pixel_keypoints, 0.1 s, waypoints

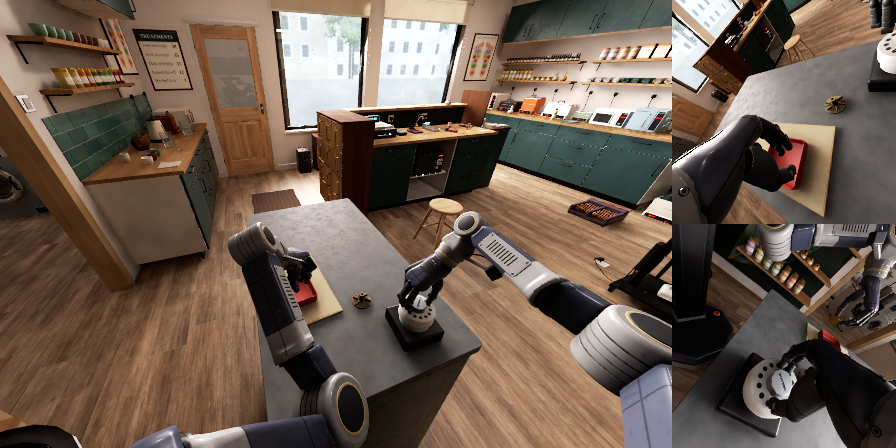R 220 212 629, -1 84 54, -96 15 -24, 46, tips 15 16 124, 24 77 125, 6 77 126, -10 40 66, -21 39 60. L -96 160 635, 0 84 54, -39 50 -77, 20, tips 15 -29 124, 24 -65 125, 6 -64 126, -10 -40 66, -22 -39 59. Base. Camera 1490, 0 -84 -54

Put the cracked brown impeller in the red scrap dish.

R591566499590606515572626484t500499500i500500500m500500500r500500500l500500500 L460535500461593504466580495t500500500m500500499r500501499l500500500 B500499500
